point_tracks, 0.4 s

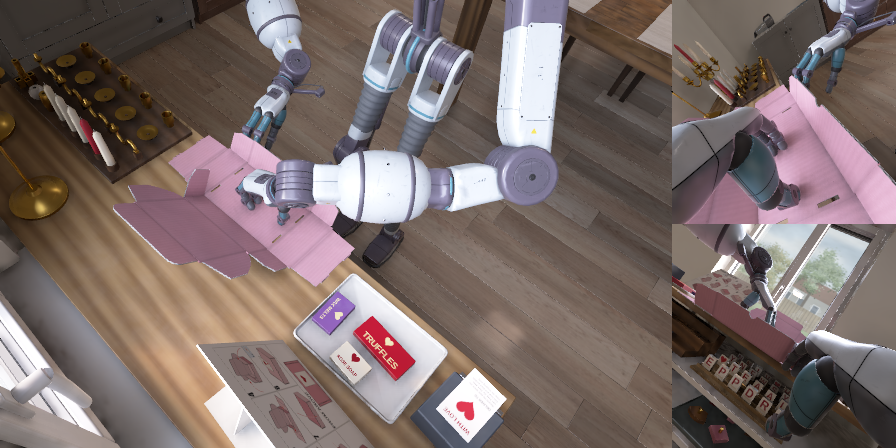R -210 -219 1300, -33 89 31, -31 21 -93, 81, tips 22 7 153, 30 109 154, 6 109 155. L -166 -34 1134, -6 54 84, 77 56 -31, 63, tips 23 -16 153, 30 -100 154, 6 -99 154. Camera 1720, 6 -55 -83
0: (272.3, 102.6, 1.262)
1: (267.7, 143.4, 1.347)
2: (251.0, 145.4, 1.253)
3: (0.022, 0.007, 0.153)
4: (0.030, 0.109, 0.154)
5: (0.006, 0.109, 0.155)
10: (263.4, 178.1, 1.033)
11: (279.4, 218.3, 1.121)
12: (254.5, 199.7, 1.146)
13: (0.023, -0.016, 0.153)
14: (0.030, -0.100, 0.154)
15: (0.006, -0.099, 0.154)

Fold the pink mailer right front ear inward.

0: (267.7, 103.1, 1.268)
1: (263.2, 143.7, 1.352)
2: (246.2, 145.5, 1.258)
3: (0.021, 0.008, 0.153)
5: (0.006, 0.109, 0.154)
10: (264.8, 181.1, 1.044)
11: (280.2, 220.5, 1.132)
12: (256.3, 202.3, 1.157)
13: (0.020, -0.018, 0.154)
14: (0.031, -0.100, 0.154)
